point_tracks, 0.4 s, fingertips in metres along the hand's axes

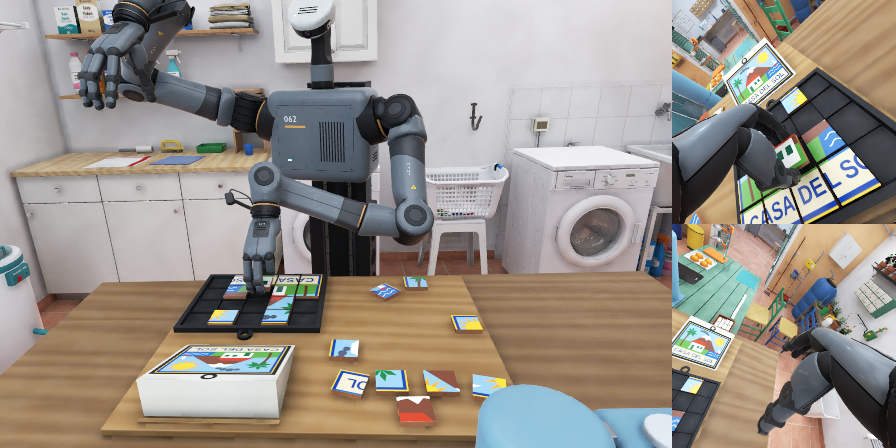R -378 -230 807, 3 94 34, -30 33 -90, 96, tips 17 -13 122, 29 106 123, 6 107 125, -18 107 121. L -169 123 978, 4 89 46, 4 -46 88, 46, tips 16 -15 124, 26 -77 125, 6 -77 125, -14 -43 56. Base. Camera 497, -3 -94 -34
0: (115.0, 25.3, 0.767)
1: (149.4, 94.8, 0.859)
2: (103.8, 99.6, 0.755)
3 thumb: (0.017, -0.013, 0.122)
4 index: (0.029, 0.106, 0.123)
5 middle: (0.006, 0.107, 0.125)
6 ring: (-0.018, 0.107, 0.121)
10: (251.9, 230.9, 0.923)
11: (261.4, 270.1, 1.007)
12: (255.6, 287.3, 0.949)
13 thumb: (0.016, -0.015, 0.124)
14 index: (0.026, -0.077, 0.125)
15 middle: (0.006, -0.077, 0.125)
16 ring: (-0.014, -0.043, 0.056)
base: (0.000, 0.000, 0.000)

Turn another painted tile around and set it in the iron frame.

0: (114.6, 24.8, 0.767)
1: (149.0, 94.3, 0.860)
2: (103.4, 99.1, 0.756)
4 index: (0.029, 0.106, 0.124)
10: (251.9, 235.1, 0.927)
11: (261.0, 275.9, 1.005)
12: (256.4, 289.3, 0.959)
13 thumb: (0.018, -0.023, 0.123)
14 index: (0.026, -0.073, 0.124)
15 middle: (0.006, -0.075, 0.124)
16 ring: (-0.013, -0.043, 0.056)
